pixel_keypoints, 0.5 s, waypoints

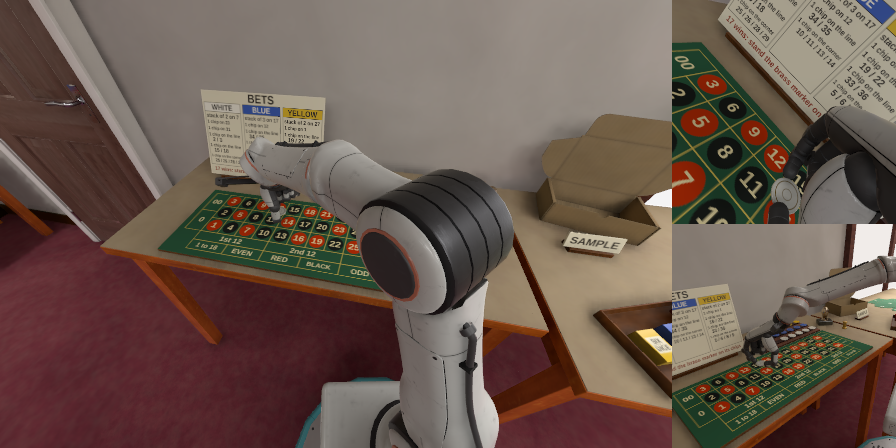R -187 -39 791, 0 72 69, -10 -69 72, 19, tips 24 37 155, 25 92 157, 9 63 93, -14 59 83, -31 58 75. Base. Camera 565, 0 -73 -69

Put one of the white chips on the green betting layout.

R402454474412503483413495469t500503500i501496499m500500500r500500500l501500500 B500500500
